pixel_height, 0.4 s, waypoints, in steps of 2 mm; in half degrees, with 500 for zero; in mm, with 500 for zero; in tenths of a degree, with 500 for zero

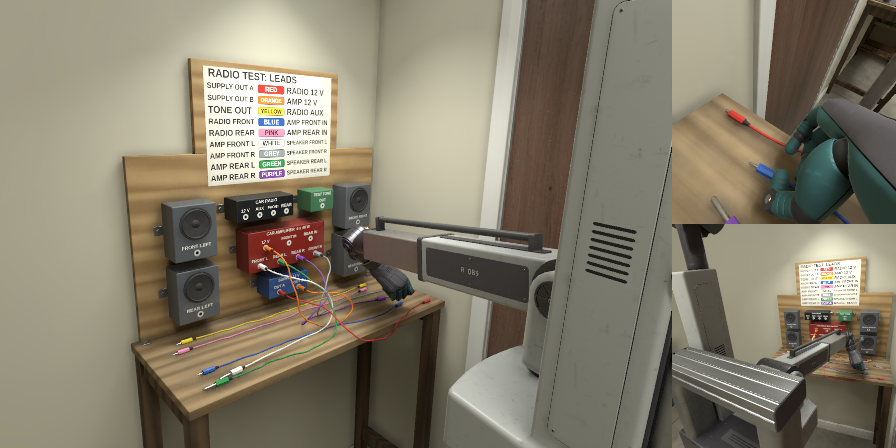R 200 529 1261, 17 89 42, 82 11 -56, 5, tips 18 31 103, 18 66 105, 7 36 86, -9 31 78, -18 32 70. Base. Camera 1419, 1 24 97, 100 -2 0

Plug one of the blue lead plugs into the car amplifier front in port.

R394296445501500495499t500500500i500499500m500500501r500500499l500500501 B500500500
